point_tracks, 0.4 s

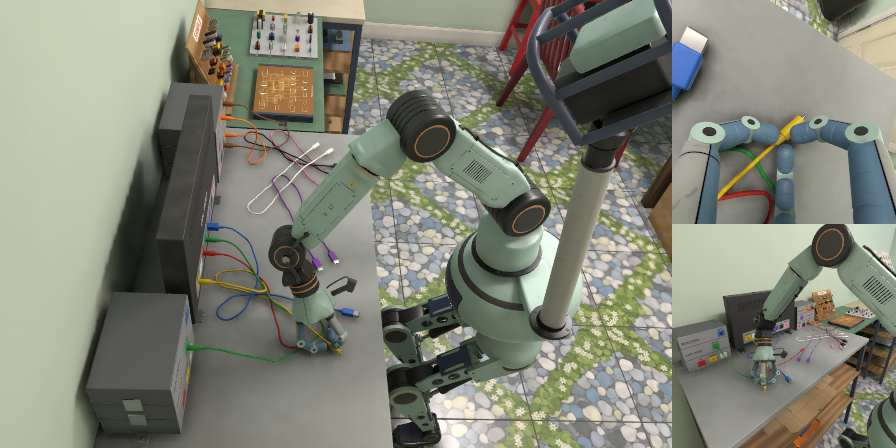R -11 261 1289, 33 85 41, -22 49 -84, 14, tips 0 -14 133, 13 7 132, -12 9 133. Base. Camera 1123, 9 -68 -73
0: (310.5, 300.0, 1.240)
1: (331.6, 339.5, 1.304)
2: (328.0, 349.9, 1.275)
3: (0.000, -0.014, 0.133)
4: (0.013, 0.007, 0.132)
5: (-0.012, 0.009, 0.133)
base: (0.000, 0.000, 0.000)

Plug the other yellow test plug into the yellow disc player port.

0: (310.4, 300.3, 1.241)
1: (331.3, 341.2, 1.300)
2: (328.8, 348.6, 1.280)
3: (0.000, -0.008, 0.133)
4: (0.012, 0.008, 0.133)
5: (-0.006, 0.004, 0.133)
